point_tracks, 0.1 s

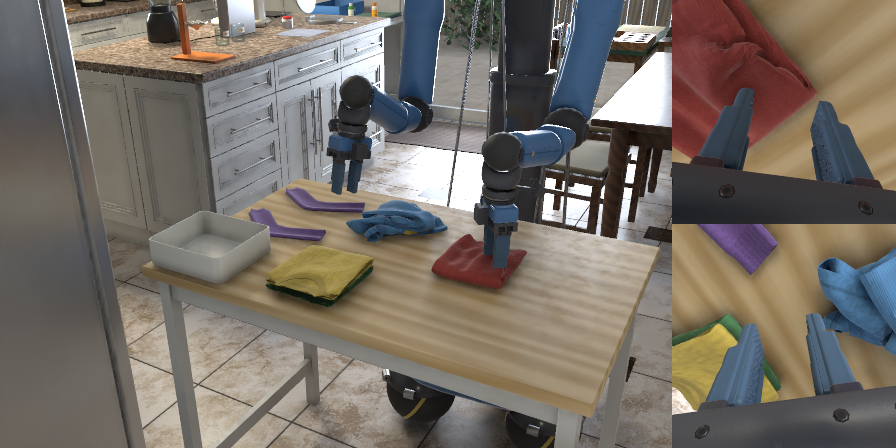R 20 -85 1631, -12 95 29, 78 -9 62, 36. L 327 64 1427, 3 91 41, 12 41 -91, 47. Base. Camera 1505, -3 -91 -41
0: (350.0, 136.4, 1.595)
1: (334.2, 187.5, 1.613)
2: (352.8, 186.1, 1.648)
10: (498.1, 200.3, 1.378)
11: (499.8, 261.8, 1.397)
12: (489.1, 247.2, 1.458)
base: (0.000, 0.000, 0.000)

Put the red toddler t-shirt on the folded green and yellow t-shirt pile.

0: (359.3, 142.2, 1.567)
1: (345.8, 194.9, 1.587)
2: (363.5, 191.9, 1.623)
10: (498.5, 200.9, 1.373)
11: (497.6, 262.2, 1.395)
12: (491.4, 247.9, 1.452)
